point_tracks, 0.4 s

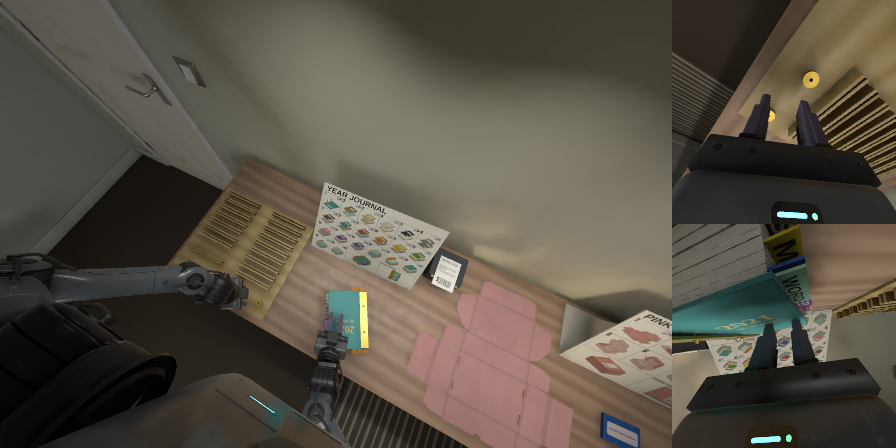R 0 319 845, 16 -53 83, -98 -18 7, 24. L -329 258 884, 0 37 93, -4 -93 37, 38. Base. Head 29 68. Camera 982, 0 -37 -93
0: (328.8, 351.5, 0.745)
1: (341.4, 318.7, 0.843)
2: (328.8, 316.1, 0.846)
10: (228.5, 291.9, 0.773)
11: (242.7, 287.5, 0.895)
12: (241.1, 304.5, 0.873)
base: (0.000, 0.000, 0.000)
head: (0.499, 1.190)

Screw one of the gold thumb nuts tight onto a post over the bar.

0: (328.9, 351.7, 0.746)
1: (341.5, 319.1, 0.845)
2: (328.8, 316.4, 0.848)
10: (222.9, 285.3, 0.780)
11: (237.8, 281.8, 0.902)
12: (236.0, 298.5, 0.881)
